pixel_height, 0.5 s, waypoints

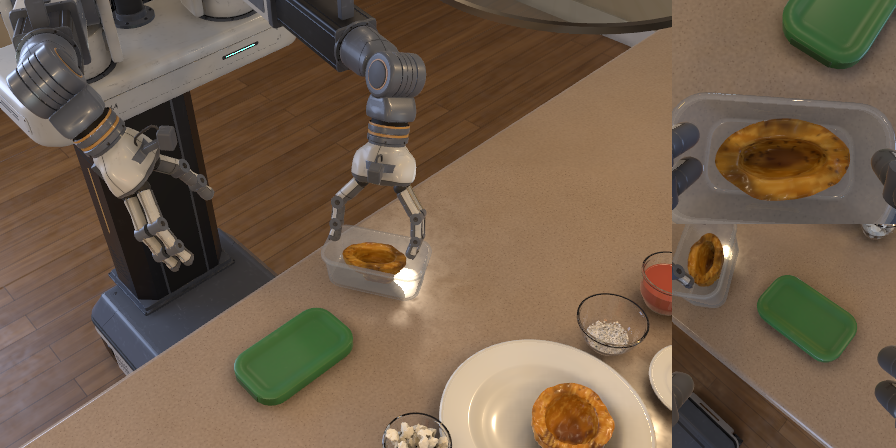R -216 654 727, 54 84 -7, -13 0 -99, 112, tips 0 -65 147, 12 64 147, -12 64 147. L 26 789 825, -14 89 -43, -95 0 31, 104, tips 0 62 146, 12 -59 147, -12 -58 147. Camera 873, -3 67 74, 100 4 0

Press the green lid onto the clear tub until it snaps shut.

R235267156496458513503t500498499i500502499m500502499 L398170143505466501499t500498500i500499500m500499500
